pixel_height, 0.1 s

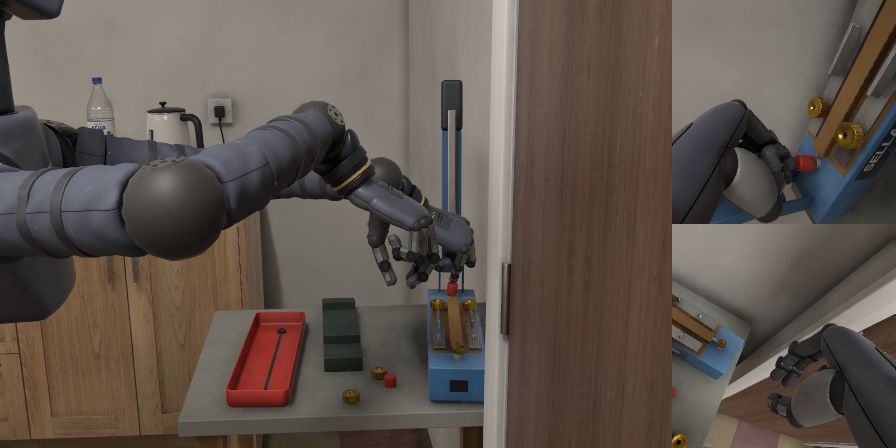R 78 321 1004, 0 100 0, 99 0 -10, 11, tips 15 34 125, 23 59 125, 7 60 126, -10 40 66, -21 39 60. L 191 424 1318, 16 88 45, -94 -1 35, 0, tips 21 -45 80, 17 -48 125, 6 -43 74, -10 -40 66, -23 -38 59. Base. Camera 525, -1 24 97, 100 2 0

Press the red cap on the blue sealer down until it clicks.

R403275202500500500499t500500500i500499500m500500500r500500499l500500500 L450284081500500503500t500500500i501502499m500500500r501500500l500500500 B500500500
